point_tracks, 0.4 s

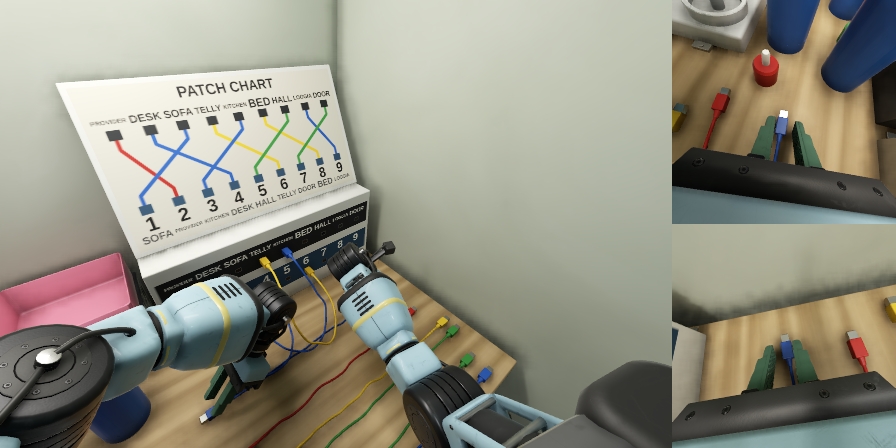R 133 163 779, 51 37 78, 64 44 -63, 25. L -225 329 529, -51 86 5, -64 -42 64, 25. Base. Head -22 34. Camera 603, 0 -83 -56
0: (364.5, 272.1, 0.686)
1: (377.2, 277.8, 0.793)
2: (389.5, 287.1, 0.765)
10: (246.6, 345.4, 0.523)
11: (210.2, 389.6, 0.543)
12: (219.1, 409.3, 0.514)
base: (0.000, 0.000, 0.000)
head: (-0.380, 0.592)

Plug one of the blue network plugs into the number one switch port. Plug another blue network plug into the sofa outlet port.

0: (365.4, 276.8, 0.694)
1: (377.8, 282.0, 0.801)
2: (389.8, 291.5, 0.773)
10: (247.5, 352.4, 0.530)
11: (211.6, 395.8, 0.550)
12: (220.4, 415.5, 0.521)
